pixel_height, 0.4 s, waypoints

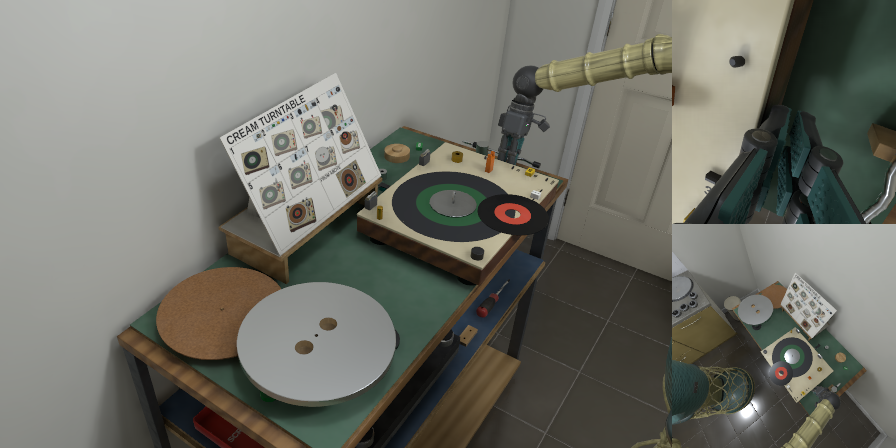R 478 953 1555, -16 97 -20, 59 26 76, 6. Base. Camera 1042, -1 60 80, 100 1 0

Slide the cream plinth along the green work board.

R503162089499500500504 B500500499
